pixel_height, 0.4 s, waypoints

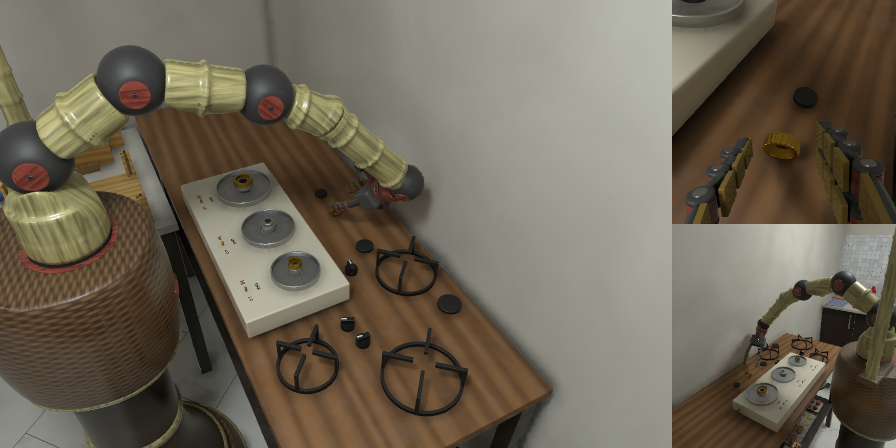R 16 923 1170, -51 63 59, 63 -20 75, 58. Base. Camera 1008, -1 66 76, 100 1 0

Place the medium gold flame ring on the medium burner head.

R342208043503518536500 B500500500
